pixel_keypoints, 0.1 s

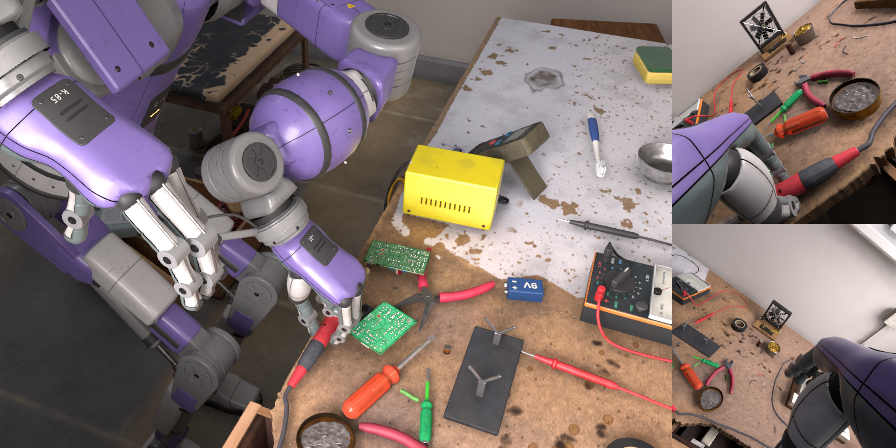R -143 19 513, 0 76 64, 92 25 -30, 96, tips 15 -12 123, 21 106 124, 4 106 125, -13 107 122. L -12 127 830, 1 76 64, -90 -28 34, 3, tips 15 -33 124, 16 -59 125, 6 -44 71, -10 -40 62. Camera 1413, 0 -76 -64

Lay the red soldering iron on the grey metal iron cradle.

R270323500 L489521477483633479497641480t503473489i505527487m500500497r500500498
